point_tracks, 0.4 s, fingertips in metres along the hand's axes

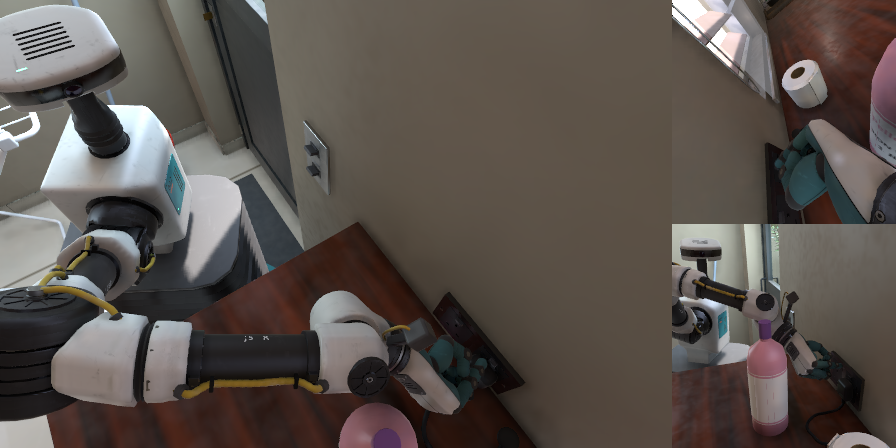R 201 198 547, 82 -12 56, 24 96 -15, 0, tips 21 44 80, 18 48 125, 6 44 74, -10 40 66, -22 39 60. Camera 709, 0 -51 -86
0: (417.4, 393.7, 0.480)
1: (474.8, 355.8, 0.549)
2: (479.0, 370.1, 0.546)
3 thumb: (0.021, 0.044, 0.080)
4 index: (0.018, 0.048, 0.125)
5 middle: (0.006, 0.044, 0.074)
6 ring: (-0.010, 0.040, 0.066)
7 little: (-0.022, 0.039, 0.060)

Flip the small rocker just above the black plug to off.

0: (420.3, 398.1, 0.482)
1: (478.3, 359.8, 0.549)
2: (482.4, 374.1, 0.546)
4 index: (0.017, 0.048, 0.124)
5 middle: (0.006, 0.043, 0.075)
7 little: (-0.022, 0.038, 0.060)
